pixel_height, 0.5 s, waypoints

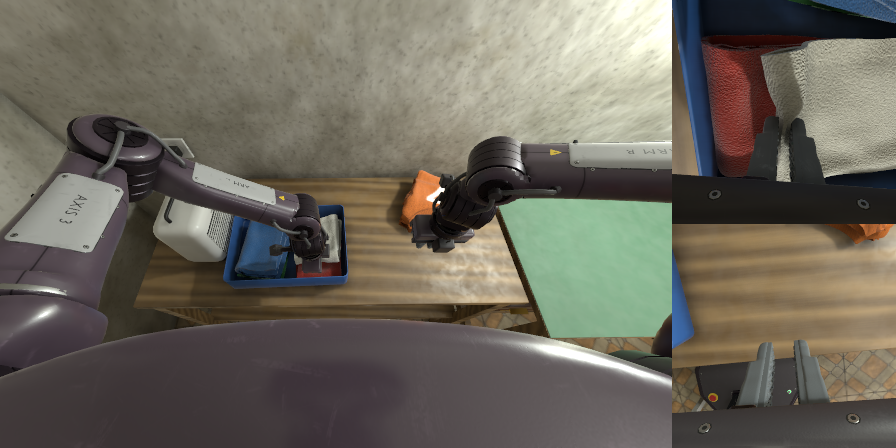R 213 546 258, 0 99 14, 100 0 -1, 16. L -62 702 285, 0 98 20, -1 -20 98, 8. Base. Head 0 60. Camera 759, 0 87 50, 100 0 0

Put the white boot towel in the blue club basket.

R424242213500500500500 L315260049496499499496 B500500500 E500500
